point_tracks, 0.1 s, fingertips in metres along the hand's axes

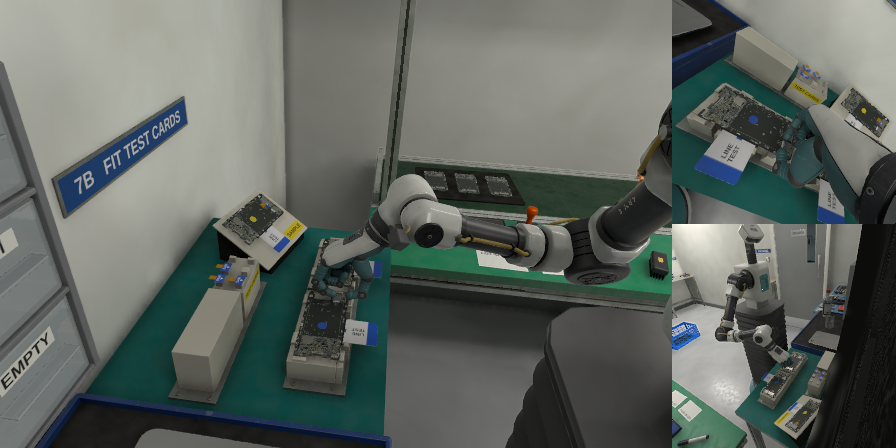R 9 136 816, -6 92 39, -99 -11 10, 7, tips 18 32 107, 18 62 108, 7 44 74, -10 40 66, -21 39 60. Base. Camera 594, 4 -86 -51
0: (344.4, 238.1, 0.768)
1: (347.2, 299.0, 0.814)
2: (332.7, 297.2, 0.817)
3 thumb: (0.018, 0.032, 0.107)
4 index: (0.018, 0.062, 0.108)
5 middle: (0.007, 0.044, 0.074)
6 ring: (-0.010, 0.040, 0.066)
7 little: (-0.021, 0.039, 0.060)
base: (0.000, 0.000, 0.000)

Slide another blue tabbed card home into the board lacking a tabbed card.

0: (327.9, 224.4, 0.755)
1: (328.1, 287.4, 0.801)
2: (314.6, 283.0, 0.809)
4 index: (0.017, 0.063, 0.108)
7 little: (-0.021, 0.039, 0.059)
